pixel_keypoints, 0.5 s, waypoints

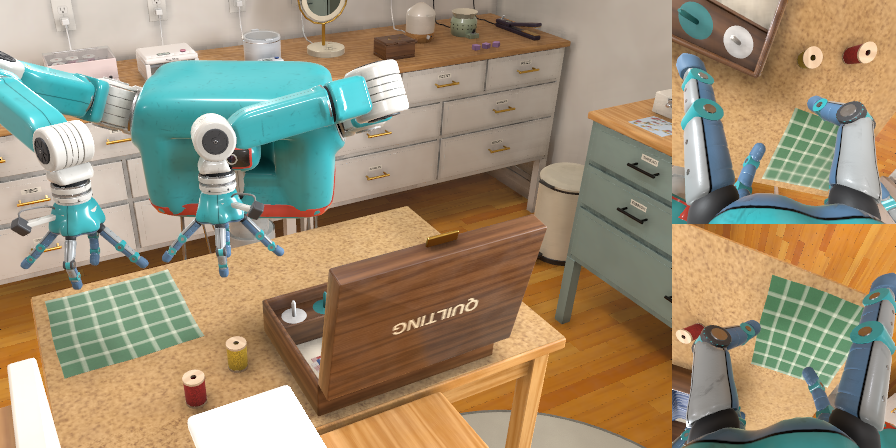R -412 76 1145, 1 92 40, 0 -40 92, 70, tips 0 -42 123, 97 0 108, 0 42 123, -96 0 109. L -189 62 1184, 4 94 34, 10 34 -94, 70, tips 0 42 123, 93 0 111, 0 -42 123, -96 0 108. Base. Camera 794, 0 -87 -50

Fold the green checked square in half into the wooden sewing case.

R198498518210614528216568524t500500500i500500500m500500500r500500500 L340455554349564569345525562t500500500i504500496m500500500r500500501 B501500502
